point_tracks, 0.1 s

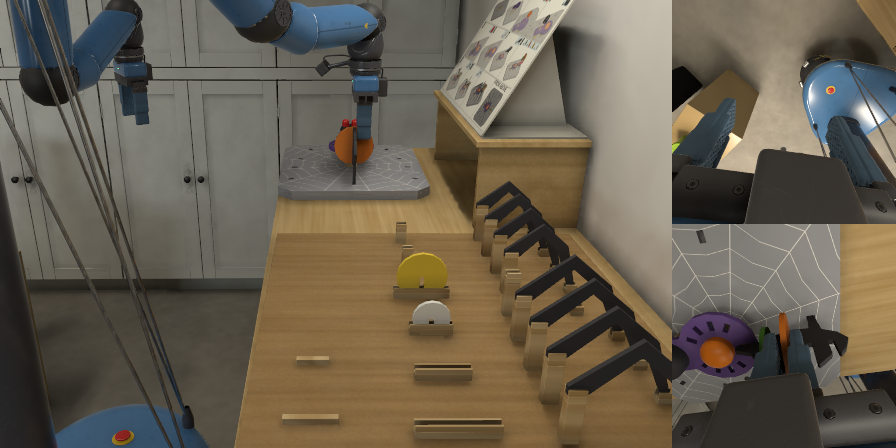R 58 -195 1374, -1 92 39, 2 39 -92, 13. L -466 -254 1507, -1 92 39, 55 33 -77, 94. Base. Camera 470, 1 -92 -38
0: (364.0, 73.9, 1.328)
1: (362.1, 129.2, 1.390)
2: (363.1, 133.2, 1.359)
10: (128.2, 61.0, 1.460)
11: (142.0, 118.6, 1.463)
12: (126.9, 108.9, 1.551)
base: (0.000, 0.000, 0.000)

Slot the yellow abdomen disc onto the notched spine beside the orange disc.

0: (364.1, 72.9, 1.326)
1: (362.2, 128.3, 1.388)
2: (363.2, 132.3, 1.358)
10: (128.1, 60.9, 1.460)
11: (141.9, 118.6, 1.463)
12: (126.8, 108.8, 1.550)
